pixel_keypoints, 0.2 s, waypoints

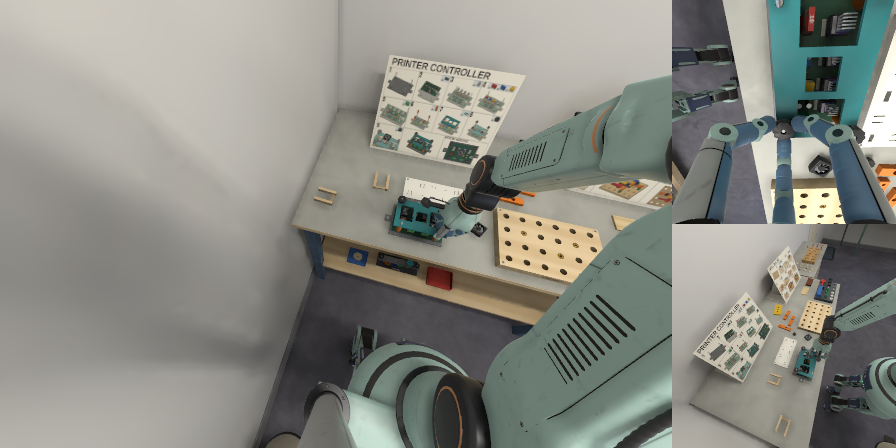R 314 21 660, 0 45 89, 74 -60 30, 20, tips 0 -19 146, 15 9 147, -15 9 146. Base. Camera 669, 0 -45 -89

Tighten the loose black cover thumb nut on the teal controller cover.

R625480499601511507609508492t500508497i488493494m510494495
